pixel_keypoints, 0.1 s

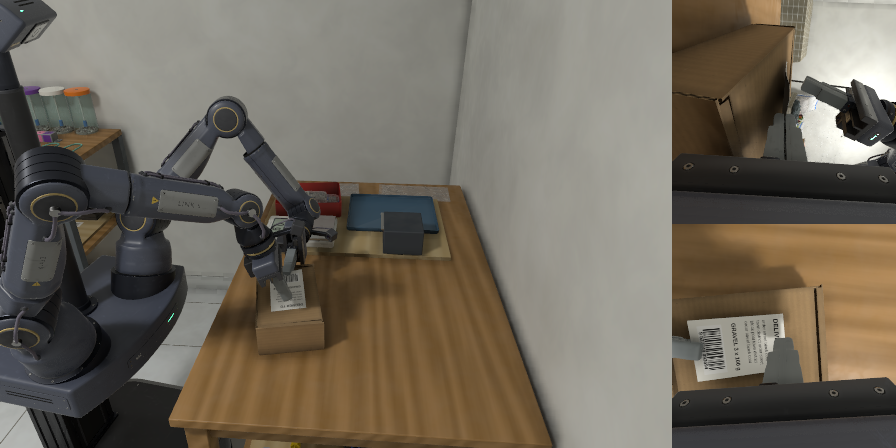R -107 149 1025, 34 80 49, 13 48 -87, 0. L -114 112 1131, -13 65 -75, -3 -75 -66, 0. Base. Camera 741, 0 -88 -48

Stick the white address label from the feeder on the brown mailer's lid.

R427545521449605520450613520 L460519501450567503451573499 B500500500
